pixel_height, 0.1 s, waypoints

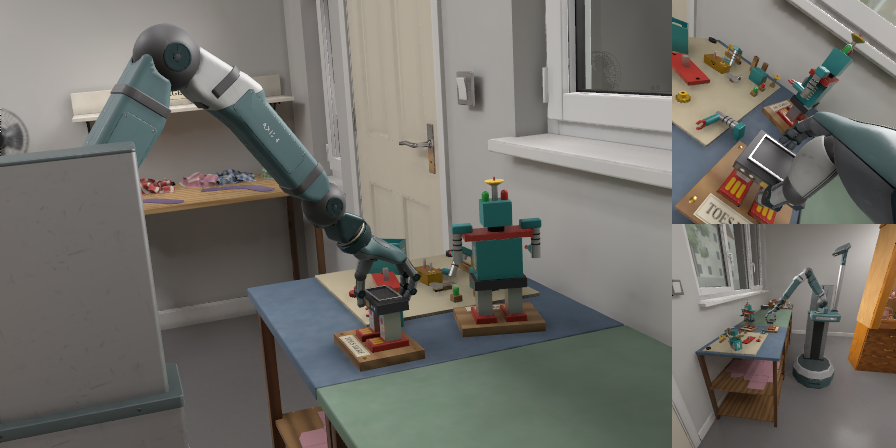R 52 453 1371, -5 98 17, 95 -1 31, 71, tips 15 3 124, 24 89 126, 6 89 125. Base. Camera 557, -2 22 98, 100 8 0

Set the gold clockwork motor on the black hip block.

R383296103500502500499t500501500i500501500m500500500 B500500500
